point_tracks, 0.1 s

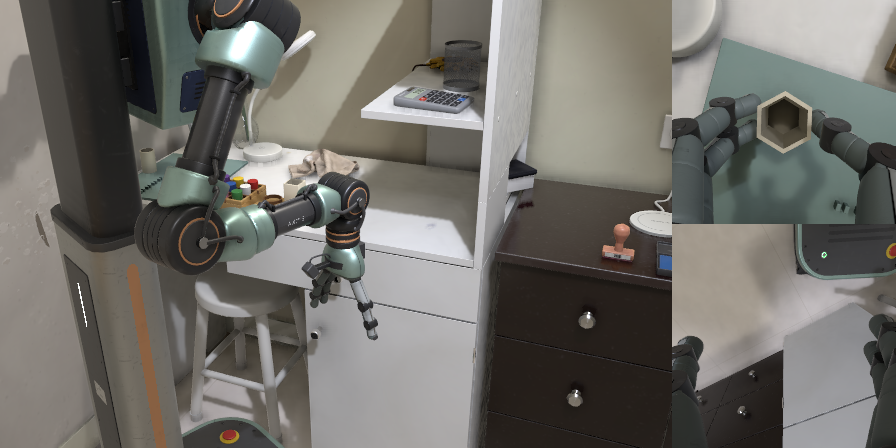R 15 164 1284, 2 90 43, -64 -32 70, 126, tips 0 -75 146, 12 74 147, -12 74 147. L -352 -224 1939, 41 84 35, -9 42 -90, 35, tips 0 27 145, 12 -26 146, -12 -25 146. Base. Camera 1462, -2 -90 -43
0: (342.2, 254.8, 1.232)
1: (370.5, 330.1, 1.233)
2: (318.2, 297.5, 1.334)
3: (0.000, -0.075, 0.146)
4: (0.012, 0.074, 0.147)
5: (-0.012, 0.074, 0.147)
10: (185.9, 102.0, 1.896)
11: (204.3, 144.7, 1.914)
12: (209.4, 138.3, 1.963)
13: (0.000, 0.027, 0.145)
14: (0.012, -0.026, 0.146)
15: (-0.012, -0.025, 0.146)
base: (0.000, 0.000, 0.000)

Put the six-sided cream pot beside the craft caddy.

0: (342.4, 254.7, 1.232)
1: (370.5, 330.0, 1.233)
2: (318.2, 297.3, 1.335)
10: (197.6, 103.0, 1.855)
11: (216.8, 145.8, 1.878)
12: (220.1, 141.3, 1.915)
13: (0.000, 0.013, 0.141)
14: (0.012, -0.017, 0.144)
15: (-0.012, -0.015, 0.144)
